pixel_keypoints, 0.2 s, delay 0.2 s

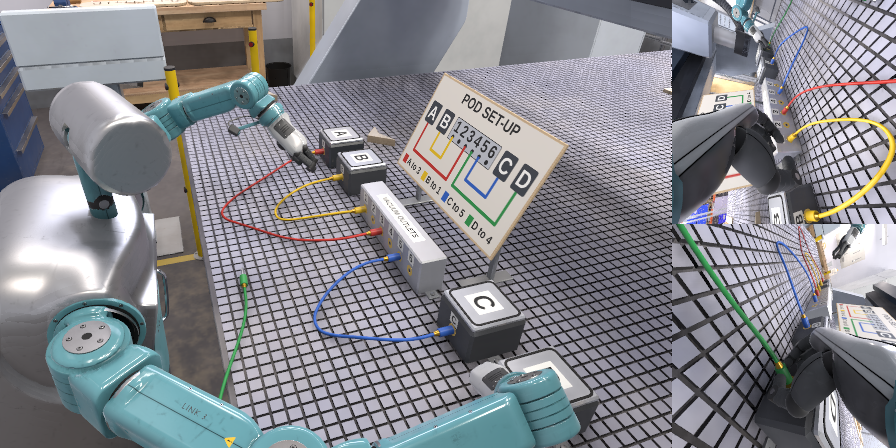R 252 288 744, 38 68 62, -32 -53 78, 3, tips 20 34 106, 19 58 108, 7 45 63. L -71 -137 1185, 37 56 74, -62 -44 65, 14, tips 17 -27 106, 17 -68 108, 7 -43 74. Base. Camera 677, 1 -83 -56

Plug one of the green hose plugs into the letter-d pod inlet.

R655717504674782506667767501t501519489i504480486m500500500 L448363500t500500500i500500499m500500499 B500500500
